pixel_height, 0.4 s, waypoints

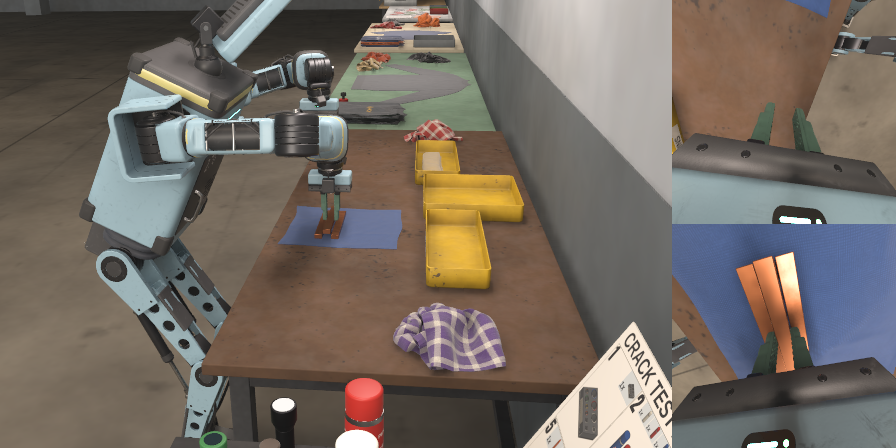R -23 669 1757, 0 100 0, 99 0 -13, 20. L -55 537 2054, 1 100 -1, -99 1 12, 27. Base. Camera 701, -1 37 93, 100 1 0

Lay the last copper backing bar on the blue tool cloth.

R330215030501500501480 L319139164500500501500 B500500500
